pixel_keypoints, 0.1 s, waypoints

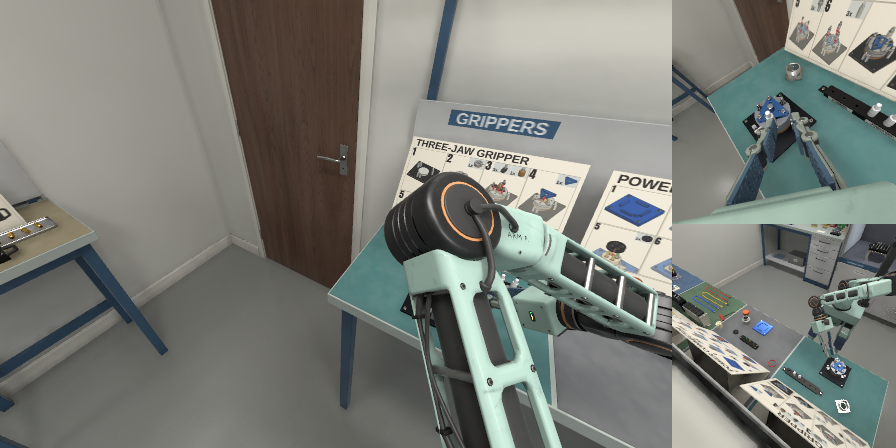R 332 163 609, -35 10 93, 88 -29 37, 27. Base. Camera 606, 0 -81 -59

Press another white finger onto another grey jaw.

R732605526665598524686585529 B500500500
